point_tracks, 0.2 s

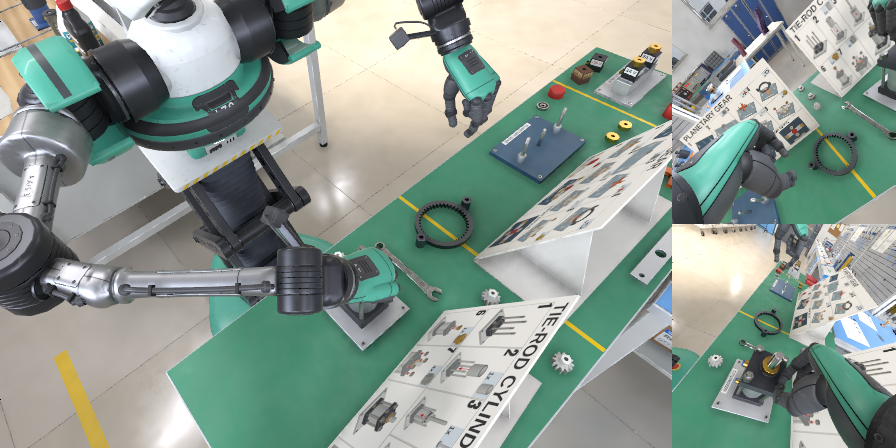R 38 100 650, -2 50 87, 85 -45 28, 1, tips 15 35 124, 16 58 125, 6 43 71, -10 40 63, -21 39 57. L 232 -182 767, 8 60 79, -58 -62 53, 11, tips 15 -28 124, 15 -65 125, 6 -43 74, -10 -40 66, -22 -39 59. Base. Camera 733, -8 -60 -80
0: (365.4, 253.4, 0.546)
1: (353.7, 289.8, 0.647)
2: (364.6, 283.4, 0.652)
3: (0.015, 0.035, 0.124)
4: (0.016, 0.058, 0.125)
5: (0.006, 0.043, 0.071)
6: (-0.010, 0.040, 0.063)
7: (-0.021, 0.039, 0.057)
10: (471.6, 66.7, 0.672)
11: (454.0, 121.0, 0.776)
12: (466.2, 129.2, 0.759)
13: (0.015, -0.028, 0.124)
14: (0.015, -0.065, 0.125)
15: (0.006, -0.043, 0.074)
16: (-0.010, -0.040, 0.066)
17: (-0.022, -0.039, 0.059)
base: (0.000, 0.000, 0.000)

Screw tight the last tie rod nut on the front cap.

0: (360.6, 255.2, 0.545)
1: (353.0, 287.2, 0.650)
2: (365.6, 285.2, 0.650)
3: (0.017, 0.051, 0.119)
4: (0.018, 0.045, 0.121)
5: (0.006, 0.043, 0.069)
6: (-0.010, 0.040, 0.061)
7: (-0.020, 0.039, 0.054)
10: (471.5, 66.4, 0.672)
11: (453.9, 120.8, 0.775)
12: (466.1, 128.9, 0.759)
15: (0.006, -0.043, 0.073)
17: (-0.021, -0.039, 0.059)
